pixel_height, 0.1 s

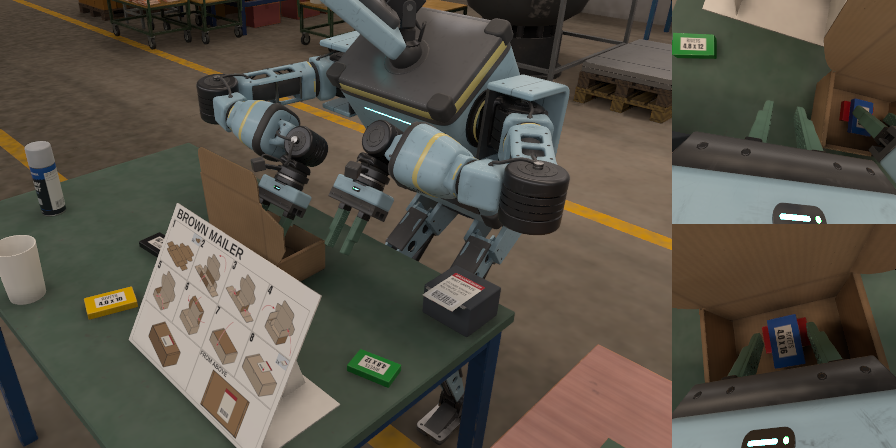R -152 668 1100, -44 79 -43, -70 0 71, 61. L 5 618 995, -43 80 -42, -71 0 71, 30. Base. Camera 727, 0 50 87, 100 0 0

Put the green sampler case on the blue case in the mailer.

R260216094500500500497 L343260104507494495538 B500500500
